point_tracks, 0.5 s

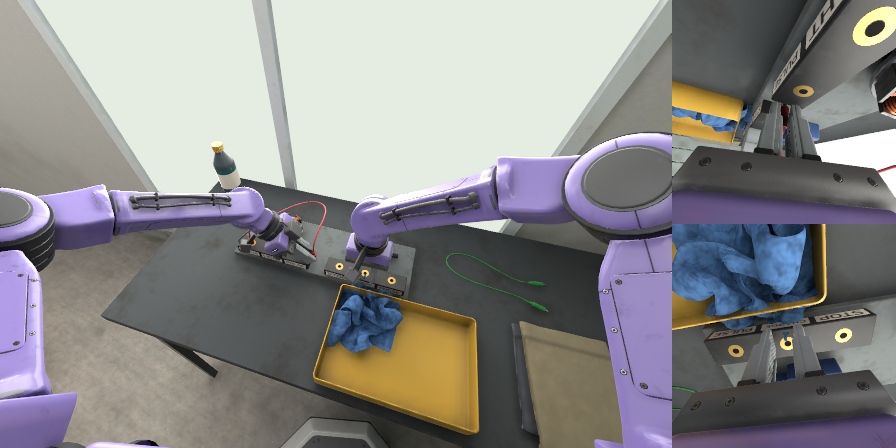R 73 123 684, 0 64 76, -96 -22 19, 24. L -68 80 715, 60 54 59, 4 -76 65, 11. Base. Camera 1372, 0 -65 -76
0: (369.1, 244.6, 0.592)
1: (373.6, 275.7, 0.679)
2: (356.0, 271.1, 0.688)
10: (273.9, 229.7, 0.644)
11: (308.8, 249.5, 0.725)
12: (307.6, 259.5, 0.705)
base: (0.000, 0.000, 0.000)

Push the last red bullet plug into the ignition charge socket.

0: (370.2, 236.7, 0.579)
1: (374.7, 269.8, 0.666)
2: (356.7, 265.3, 0.674)
10: (274.3, 229.6, 0.645)
11: (309.0, 251.2, 0.722)
12: (308.2, 257.7, 0.708)
